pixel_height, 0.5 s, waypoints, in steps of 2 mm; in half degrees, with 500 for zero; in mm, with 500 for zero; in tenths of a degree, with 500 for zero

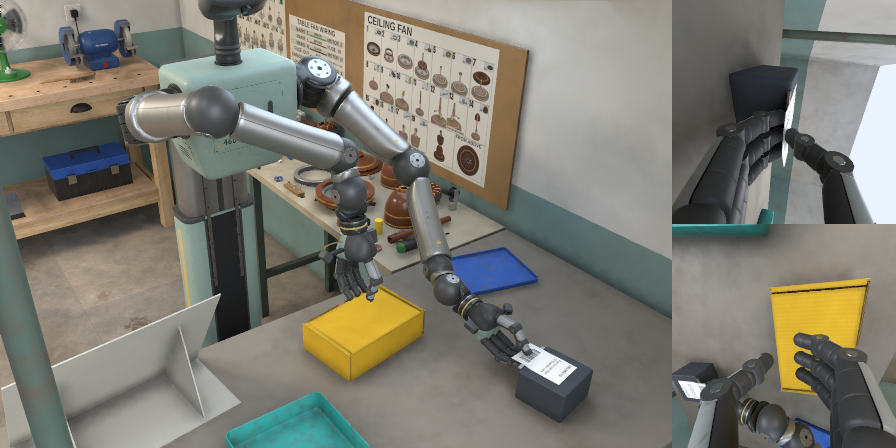R 56 848 1221, 13 98 -16, -66 21 72, 23, tips 0 -21 145, 23 20 146, 0 19 147, -23 20 146. L 408 959 1146, 60 17 -78, 11 -98 -13, 0, tips 0 9 145, 23 -6 146, 0 -6 147, -23 -6 146. Base. Camera 1834, 0 48 87, 100 0 0

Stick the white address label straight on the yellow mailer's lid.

R362291493500500500501t500500500i500500500m500500500r500500500 L523350438t500490496i500503499m500507497r500503499 B500500500
